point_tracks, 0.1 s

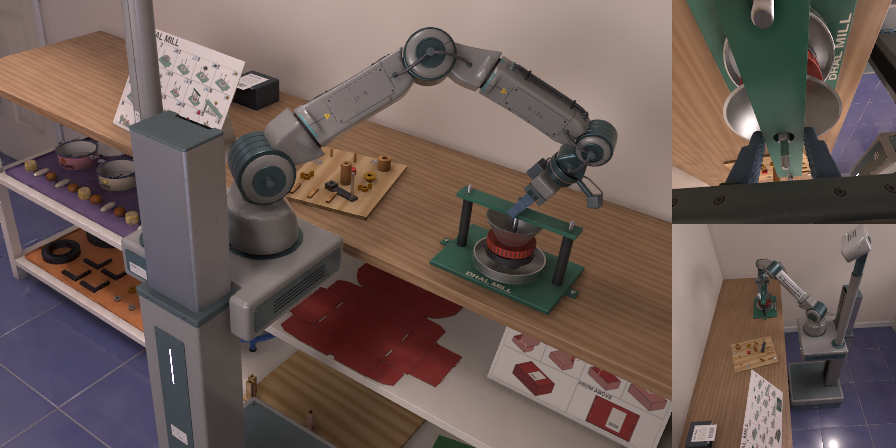R 383 -36 1531, -47 52 71, -60 41 -69, 40. Base. Camera 929, 4 -84 -53
0: (557.2, 173.3, 1.445)
1: (524.0, 200.5, 1.551)
2: (511.9, 211.7, 1.510)
base: (0.000, 0.000, 0.000)

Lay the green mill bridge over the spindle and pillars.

0: (556.9, 173.8, 1.445)
1: (524.8, 200.0, 1.554)
2: (510.6, 213.0, 1.506)
base: (0.000, 0.000, -0.001)
